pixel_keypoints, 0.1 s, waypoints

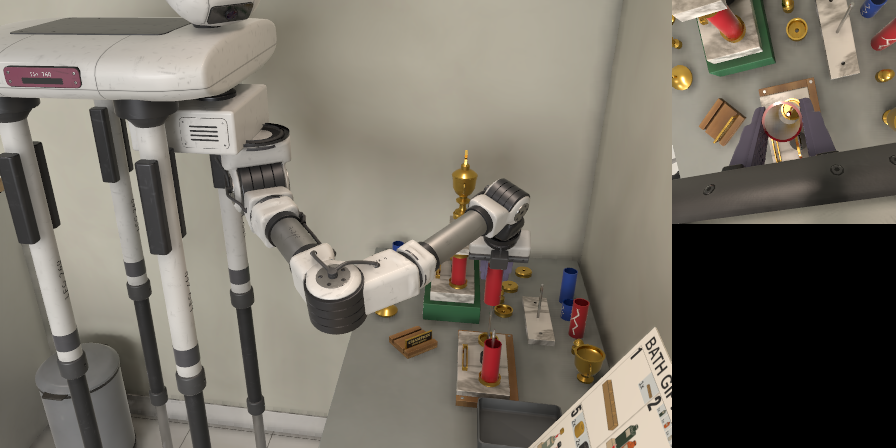R 321 99 1286, 11 62 78, 98 6 -18, 32. Base. Camera 856, -3 -90 -44

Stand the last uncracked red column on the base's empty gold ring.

R660552517644600516665603517 B500500500
